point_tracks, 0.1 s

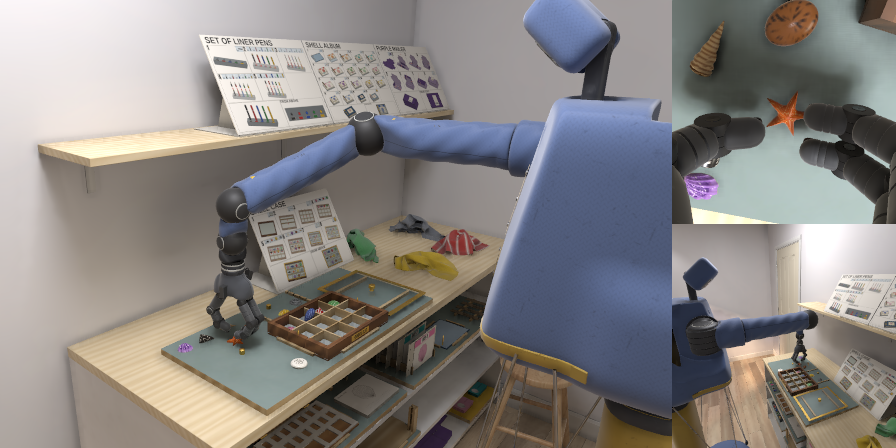R -273 292 1453, -4 95 30, 89 17 -42, 28, tips 0 -26 159, 15 25 160, -15 24 160. Base. Camera 772, 3 -95 -30
0: (232.6, 290.8, 1.417)
1: (226.0, 329.5, 1.463)
2: (240.6, 334.1, 1.442)
3: (0.000, -0.026, 0.159)
4: (0.015, 0.025, 0.160)
5: (-0.015, 0.024, 0.160)
base: (0.000, 0.000, 0.000)

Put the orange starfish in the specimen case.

0: (232.5, 292.3, 1.418)
1: (225.8, 330.9, 1.464)
2: (240.5, 335.6, 1.443)
4: (0.015, 0.025, 0.161)
5: (-0.015, 0.025, 0.160)
